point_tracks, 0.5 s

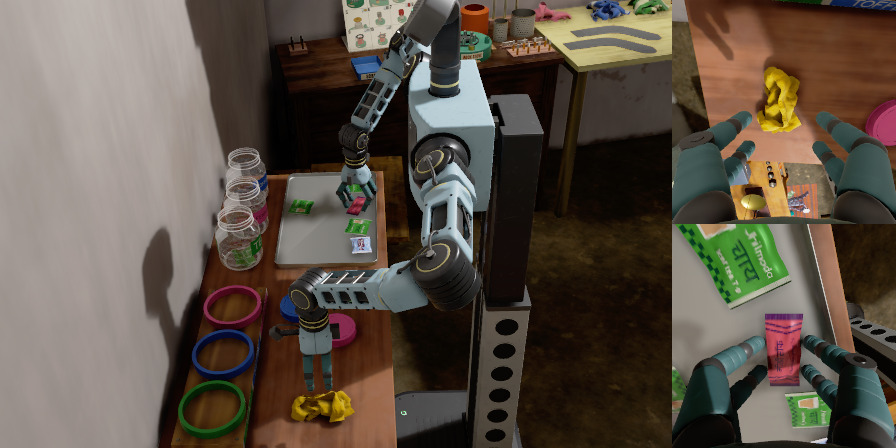R 64 -65 2220, 6 81 58, 92 18 -35, 39, tips 19 -28 131, 19 28 131, -19 28 131, -19 -27 131. L -36 305 1555, 6 81 58, -4 -58 81, 66, tips 19 41 131, 19 -41 131, -19 -41 131, -19 41 131. Base. Camera 1272, -6 -81 -59
0: (354.8, 166.9, 2.150)
1: (347.4, 199.5, 2.231)
2: (365.8, 202.9, 2.210)
3: (0.019, -0.028, 0.131)
4: (0.019, 0.028, 0.131)
5: (-0.019, 0.028, 0.131)
6: (-0.019, -0.027, 0.131)
10: (313.8, 326.9, 1.485)
11: (317.7, 353.8, 1.590)
12: (318.4, 384.4, 1.520)
13: (0.019, 0.041, 0.131)
14: (0.019, -0.041, 0.131)
15: (-0.019, -0.041, 0.131)
16: (-0.019, 0.041, 0.131)
base: (0.000, 0.000, 0.000)

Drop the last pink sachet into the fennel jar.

0: (354.8, 167.3, 2.150)
1: (351.2, 200.6, 2.227)
2: (361.9, 202.6, 2.215)
3: (0.019, -0.015, 0.131)
4: (0.019, 0.015, 0.131)
5: (-0.019, 0.015, 0.131)
6: (-0.019, -0.016, 0.131)
10: (313.8, 327.0, 1.485)
11: (317.7, 353.8, 1.590)
12: (318.4, 384.6, 1.519)
15: (-0.019, -0.042, 0.131)
